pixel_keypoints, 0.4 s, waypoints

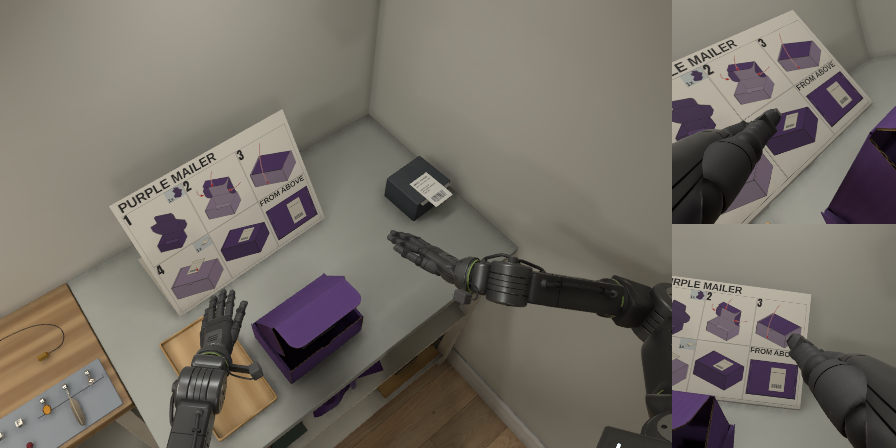R 131 103 999, -63 50 60, -39 -87 32, 24, tips 47 87 62, 22 119 84, 4 129 86, -15 121 81, -34 103 72. L -183 216 1015, 24 27 93, 28 90 -33, 25, tips 47 -87 62, 22 -121 81, 4 -129 85, -15 -121 81, -33 -101 75. Base. Camera 1101, 2 -56 -83

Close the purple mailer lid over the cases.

R615535500573596499561561501t500500500i500502497m500500500l500500500 L366651515398672514395642511t500500500i500500499m500500500l500498497 B500500500
